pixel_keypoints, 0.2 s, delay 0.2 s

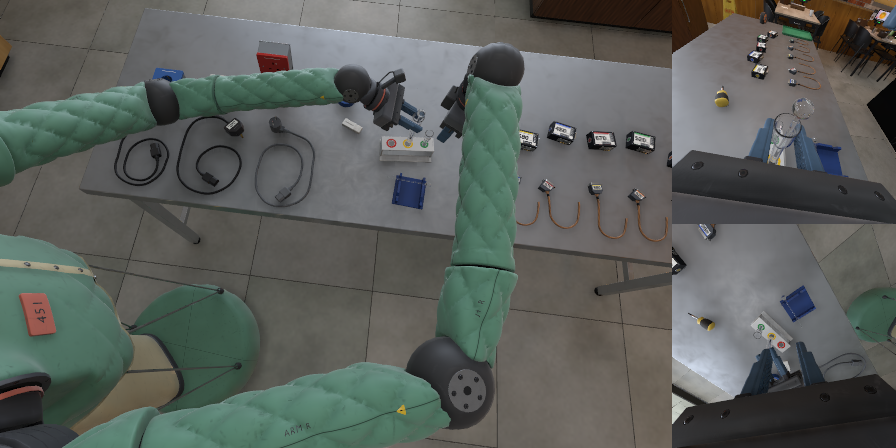R 249 -211 823, -9 22 97, -53 81 -24, 34. L 215 -267 969, 85 33 42, -21 93 -30, 28. Camera 995, 2 -30 -95

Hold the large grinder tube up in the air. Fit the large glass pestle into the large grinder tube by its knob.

R635321495615351496604379495 L544315502579357503582338501
